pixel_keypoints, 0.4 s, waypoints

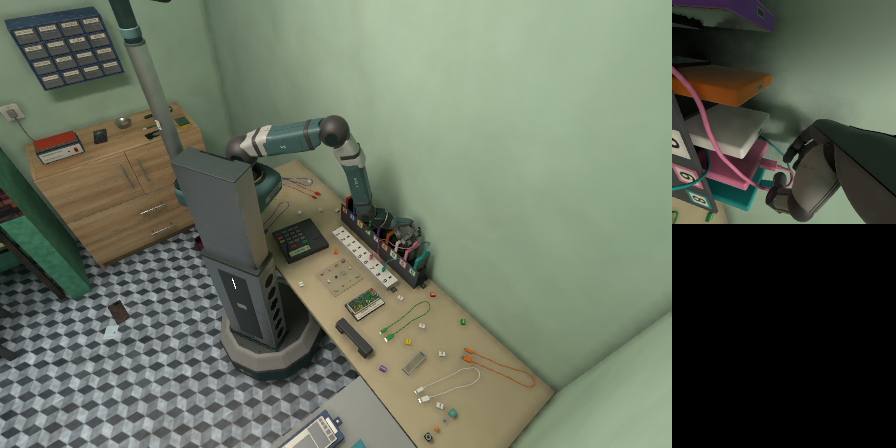R 311 74 1389, 54 84 -2, 79 -50 35, 9, tips 18 30 106, 18 64 108, 6 44 74. Base. Camera 1249, 1 -69 -73

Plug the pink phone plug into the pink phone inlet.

R563489496576532495583525498t500499501i500500500m500500501 B500500500
